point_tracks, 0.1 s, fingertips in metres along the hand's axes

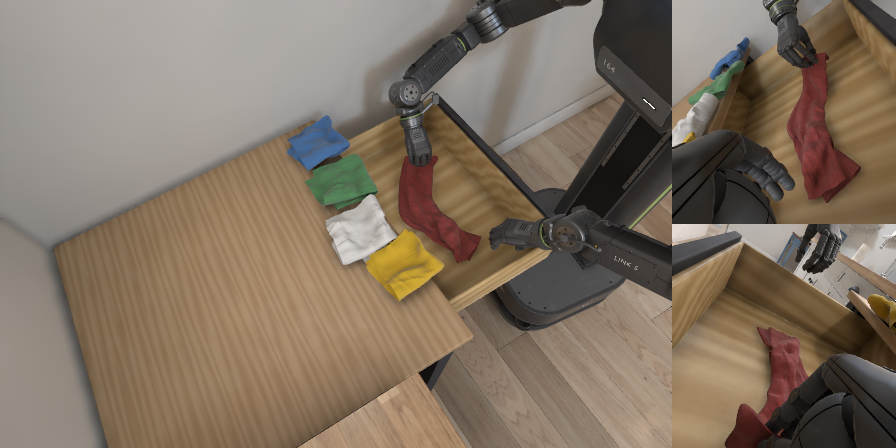R 251 -174 1284, 25 52 82, 17 81 -57, 1, tips 15 25 104, 18 38 104, 3 37 105, -11 38 102, -23 39 92. L 401 43 1060, 9 48 87, 82 46 -34, 30, tips 12 -18 105, 18 -61 106, 3 -61 105, -11 -61 102, -23 -62 92. Base. Camera 1802, -9 -48 -87
0: (420.8, 131.3, 1.186)
1: (423.8, 158.1, 1.290)
2: (425.9, 163.4, 1.278)
3 thumb: (0.015, 0.025, 0.104)
4 index: (0.018, 0.038, 0.104)
5 middle: (0.003, 0.037, 0.105)
6 ring: (-0.011, 0.038, 0.102)
7 little: (-0.023, 0.039, 0.092)
10: (522.7, 216.0, 0.956)
11: (519.1, 246.9, 1.052)
12: (498.4, 236.5, 1.069)
13 thumb: (0.012, -0.018, 0.105)
14 index: (0.018, -0.061, 0.106)
15 middle: (0.003, -0.061, 0.105)
16 ring: (-0.011, -0.061, 0.102)
17 little: (-0.023, -0.062, 0.092)
base: (0.000, 0.000, 0.000)

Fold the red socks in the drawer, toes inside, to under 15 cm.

0: (424.5, 137.3, 1.140)
1: (424.9, 162.4, 1.248)
2: (427.6, 168.0, 1.238)
3 thumb: (0.017, 0.061, 0.086)
4 index: (0.015, 0.019, 0.093)
5 middle: (0.005, 0.028, 0.099)
6 ring: (-0.011, 0.039, 0.102)
10: (522.7, 216.1, 0.956)
11: (519.1, 247.0, 1.052)
12: (498.4, 236.6, 1.069)
13 thumb: (0.013, -0.018, 0.104)
15 middle: (0.004, -0.061, 0.105)
